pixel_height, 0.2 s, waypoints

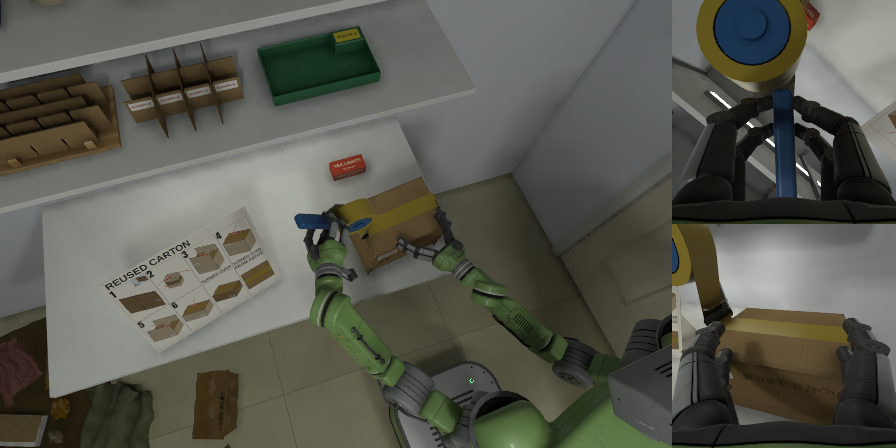R 252 1123 503, -62 10 78, 78 0 62, 126, tips 18 -74 146, 18 74 147, -18 74 146, -18 -74 147. L -14 973 450, -5 34 94, -71 65 -27, 15, tips 19 14 146, 18 -17 146, -18 -15 146, -18 16 147. Base. Camera 1335, 1 91 42, 100 -1 0

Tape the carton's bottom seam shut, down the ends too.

R419228203499501499500t500499500i500500500m500503499r500506502 L314228345506497478485t500475486i500536480m500532483r500464479 B500500500
